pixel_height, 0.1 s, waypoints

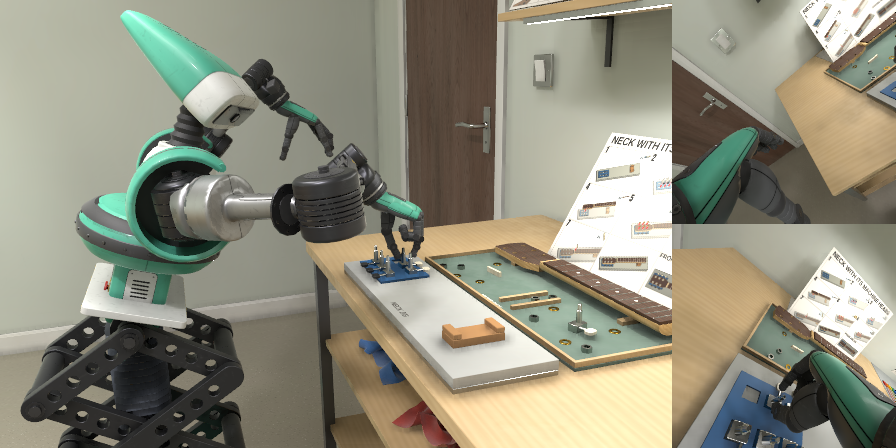R 124 373 1216, 5 100 -1, 99 -5 13, 8, tips 15 30 124, 16 63 126, 7 43 70, -10 40 63, -21 40 58. L -82 209 1537, 0 100 0, -97 0 -26, 96, tips 15 12 123, 21 -106 124, 4 -106 125, -13 -107 122, -28 -104 102. Base. Camera 432, -1 25 97, 100 5 0

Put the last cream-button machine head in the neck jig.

R406240082500500500504t500497500i499503500m500500502r500500501l500500502 L305153224500500500500 B500500500
